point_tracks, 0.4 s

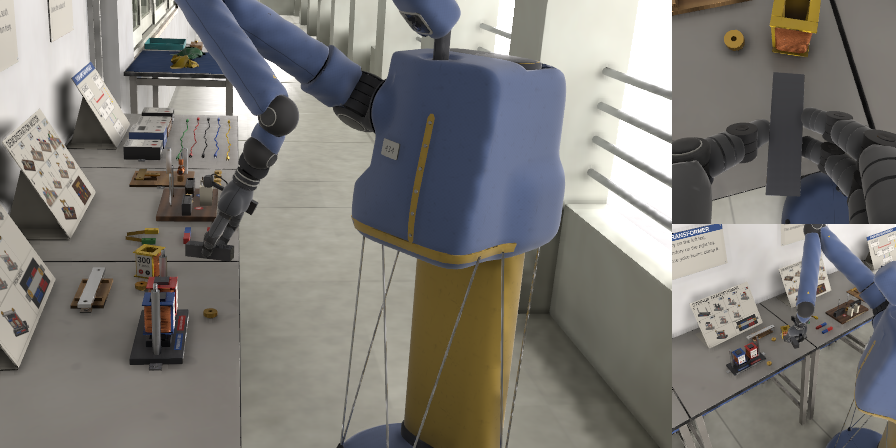R -291 51 1918, -47 80 37, 18 -32 93, 24, tips 0 -22 175, 15 24 178, -15 24 178. Base. Camera 780, 4 -94 -33
0: (232.1, 203.2, 1.874)
1: (207.1, 248.2, 1.898)
2: (213.2, 241.8, 1.938)
3: (0.000, -0.022, 0.175)
4: (0.015, 0.024, 0.178)
5: (-0.015, 0.024, 0.178)
base: (0.000, 0.000, 0.000)

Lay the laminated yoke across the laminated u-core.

0: (234.5, 192.3, 1.833)
1: (210.5, 239.8, 1.847)
2: (210.6, 235.4, 1.874)
3: (0.000, 0.004, 0.163)
4: (0.015, 0.001, 0.170)
5: (-0.015, 0.001, 0.169)
